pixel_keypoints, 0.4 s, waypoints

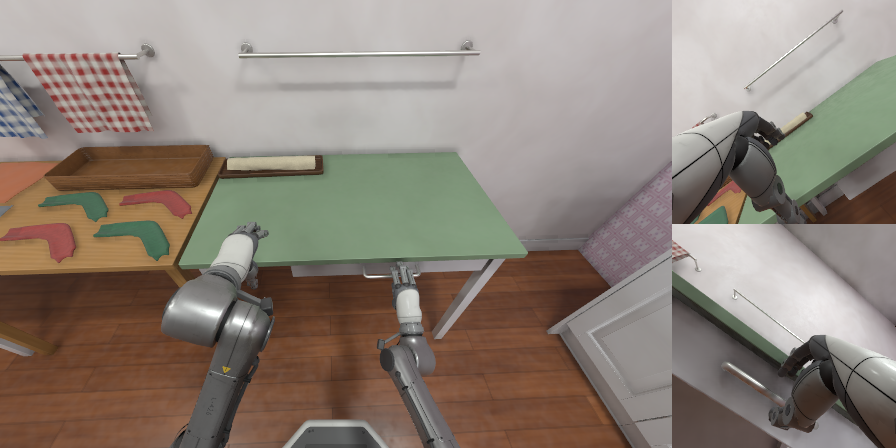R 186 172 803, -3 -40 92, -2 -92 -40, 52, tips 14 20 134, 25 81 135, 6 95 136, -11 82 131. L -179 80 589, 0 28 96, 0 96 -28, 104, tips 9 10 133, 25 -113 135, 7 -112 135, -12 -113 132. Base. Head 0 46. Camera 1429, 0 -70 -72

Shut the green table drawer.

R567618501556591498558567503t500500500i500500500m500486499r500499500 L404535500420587502425513499t500500500i500500500m500500500r500500500 B500500500
